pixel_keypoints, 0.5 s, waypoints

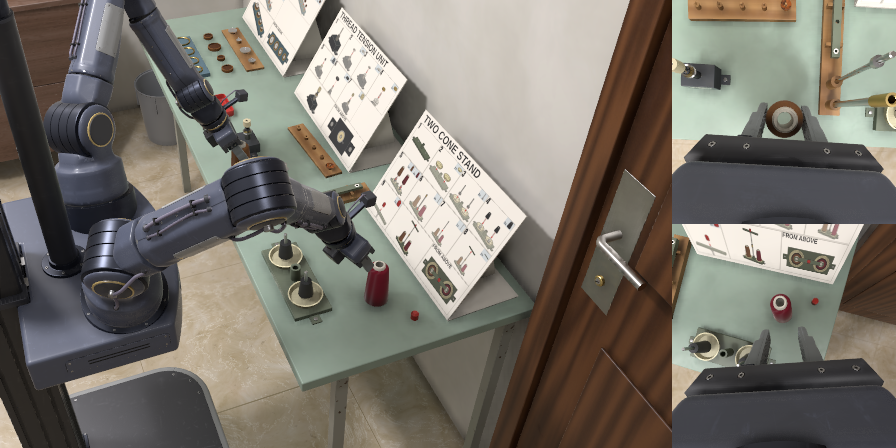R 49 73 1585, 33 42 84, 68 51 -53, 40. L -236 -177 1927, 40 55 73, 37 64 -68, 47. Base. Camera 1302, 4 -74 -67

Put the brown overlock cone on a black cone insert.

R504515500 L378348401407412403404390403 B500500500
